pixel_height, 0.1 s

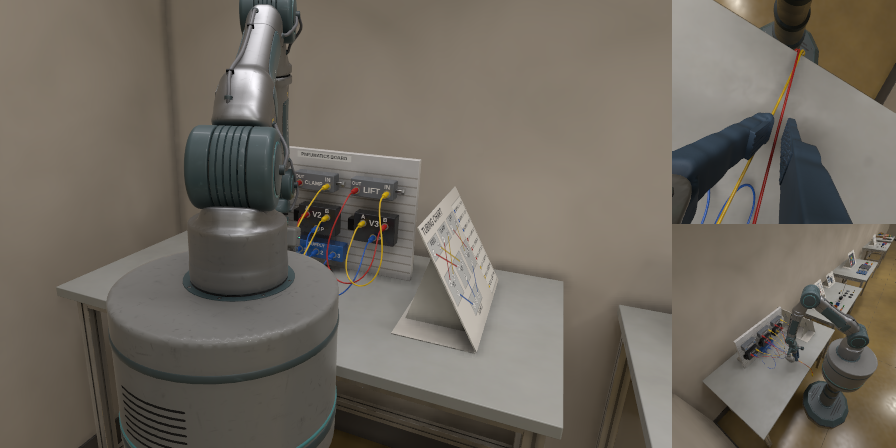R -141 519 1090, -4 97 -25, -98 0 18, 14. Base. Camera 593, 1 31 95, 100 -3 0

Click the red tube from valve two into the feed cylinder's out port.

R270292059501500500500 B500500500
